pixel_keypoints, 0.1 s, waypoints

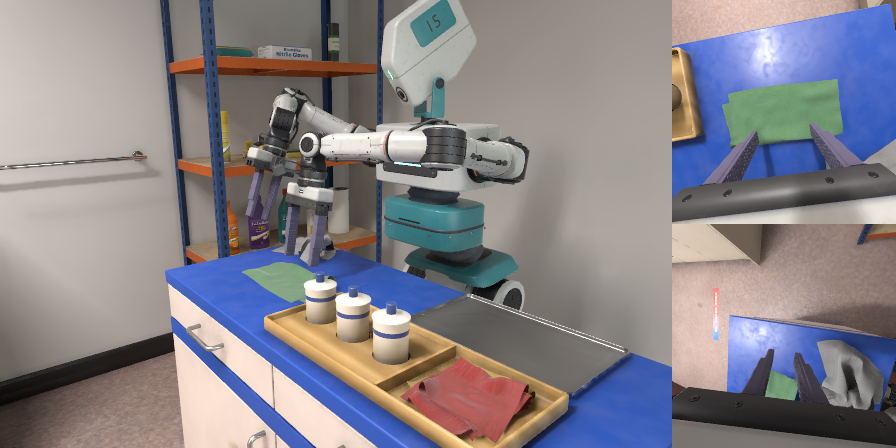R -210 -28 1317, -26 96 3, 76 19 62, 37. L -82 75 1154, -14 98 13, -59 -19 78, 95. Base. Camera 404, -1 -97 -24

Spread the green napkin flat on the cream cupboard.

R433419501412480501430486501 L472486507453551507479569507 B501500500
